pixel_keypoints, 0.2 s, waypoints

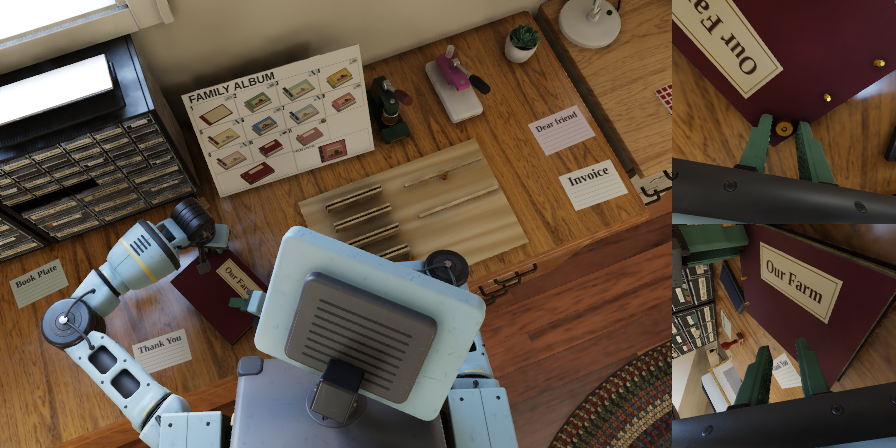R -220 185 1370, -75 0 66, 60 42 68, 26. L -300 57 1455, 1 32 95, -100 -7 3, 26. Base. Camera 1435, 0 -32 -95

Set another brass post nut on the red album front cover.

R439626500 L366511500367539498386529502
